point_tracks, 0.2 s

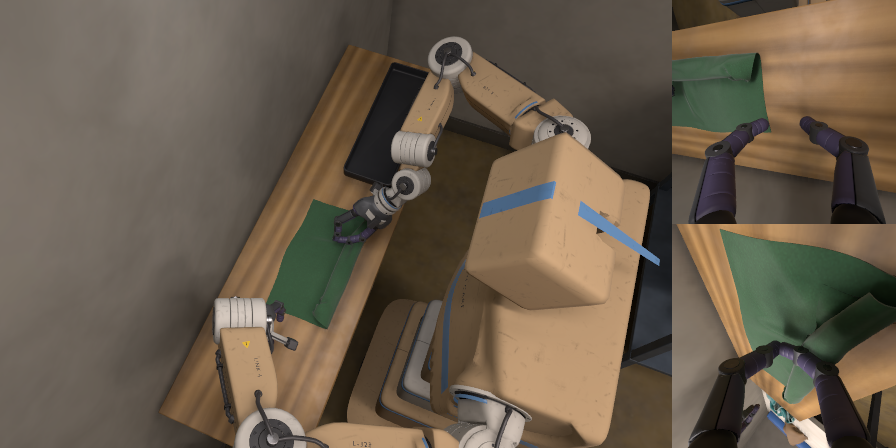R 12 34 1253, -62 52 58, 78 49 39, 0, tips 0 -10 147, 0 0 144. L -128 220 1101, 17 23 96, -37 92 -16, 36, tips 0 27 146, 0 -26 146. Base. Camera 1179, -1 -43 -90
0: (374.1, 210.4, 1.183)
1: (336.9, 235.6, 1.249)
2: (343.4, 239.6, 1.257)
3: (0.000, -0.010, 0.147)
4: (0.000, 0.000, 0.144)
10: (255.5, 326.2, 0.986)
11: (268.2, 341.8, 1.096)
12: (278.7, 316.2, 1.105)
13: (0.000, 0.027, 0.146)
14: (0.000, -0.026, 0.146)
base: (0.000, 0.000, 0.000)

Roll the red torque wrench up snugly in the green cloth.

0: (366.4, 207.7, 1.187)
1: (329.3, 232.7, 1.252)
2: (335.9, 236.8, 1.260)
3: (0.000, 0.019, 0.131)
4: (0.000, -0.027, 0.125)
10: (255.7, 326.1, 0.985)
11: (268.3, 341.8, 1.096)
12: (278.7, 316.2, 1.105)
13: (0.000, 0.027, 0.147)
